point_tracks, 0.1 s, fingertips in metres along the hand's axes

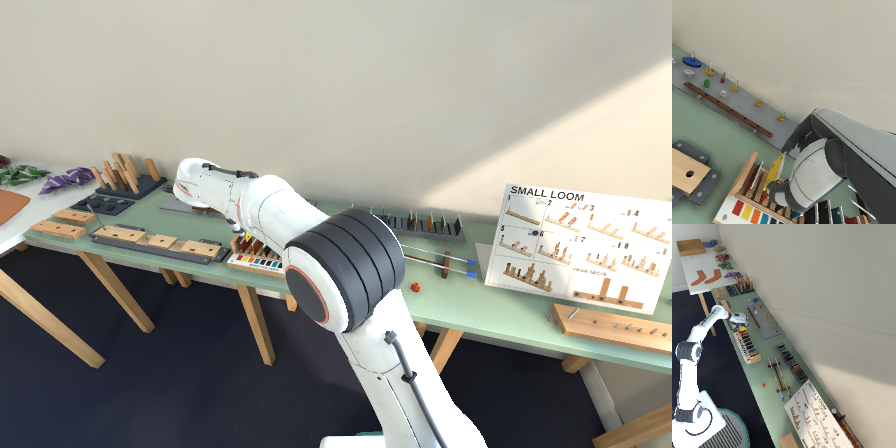R -271 -6 825, -3 69 73, 25 -70 67, 35, tips 21 27 177, 21 105 178, 9 62 94, -14 59 84, -30 58 76. Camera 643, 0 -78 -62
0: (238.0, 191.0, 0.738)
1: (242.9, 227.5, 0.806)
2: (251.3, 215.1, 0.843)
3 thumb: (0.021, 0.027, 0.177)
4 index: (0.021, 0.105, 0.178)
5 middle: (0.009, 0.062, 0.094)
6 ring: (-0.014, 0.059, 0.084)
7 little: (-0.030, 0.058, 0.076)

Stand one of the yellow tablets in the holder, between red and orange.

0: (239.7, 200.0, 0.756)
1: (245.2, 233.3, 0.829)
2: (251.3, 224.2, 0.856)
3 thumb: (0.021, 0.033, 0.176)
4 index: (0.022, 0.099, 0.178)
7 little: (-0.030, 0.058, 0.075)
